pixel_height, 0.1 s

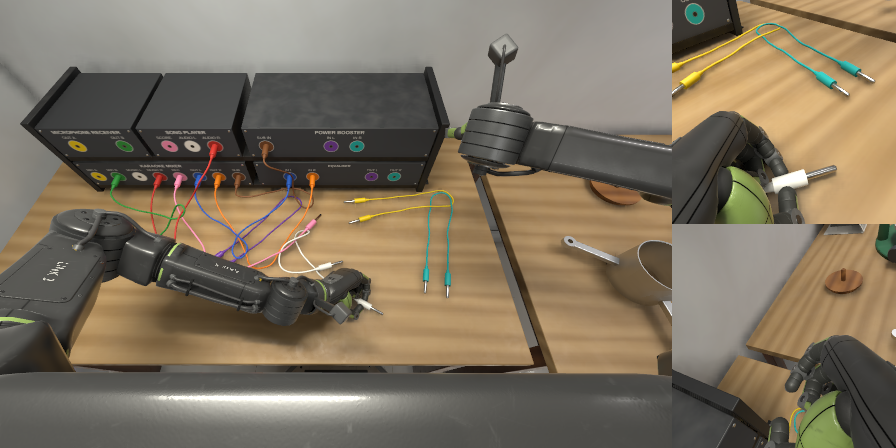R 244 372 432, -23 67 71, 97 17 16, 14, tips 17 27 106, 17 68 108, 6 44 74, -10 40 66, -22 39 59. L 64 644 184, 48 85 -24, -46 1 -89, 3, tips 18 -32 106, 19 -55 108, 7 -44 69, -10 -40 61, -21 -39 55. Base. Head 0 58. Camera 640, 0 85 52, 100 0 0

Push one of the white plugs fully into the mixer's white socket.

R463132268500500500501t500500500i500500500m500500500r500500500l500500499 L363303000500500500498t501487493i503514491m500500498r500500499l500499499 B500500500
